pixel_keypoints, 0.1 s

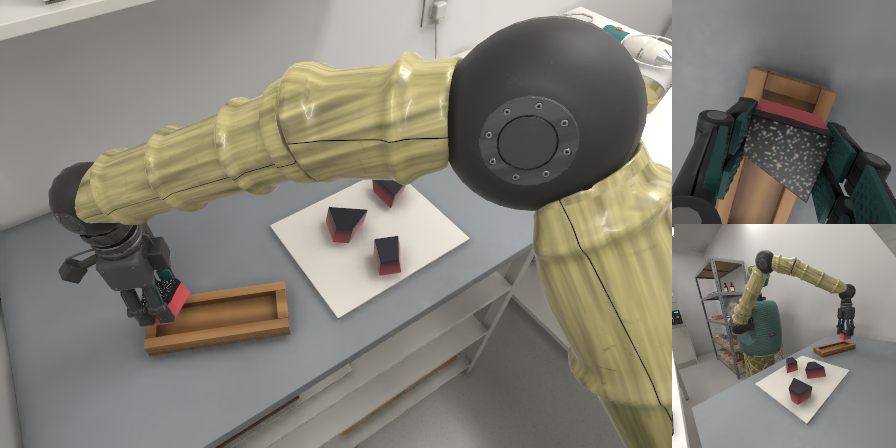R -284 117 697, 2 64 77, -15 -76 63, 54. Camera 1568, -2 -64 -76

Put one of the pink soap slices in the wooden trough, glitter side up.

R299553522324642524328592514
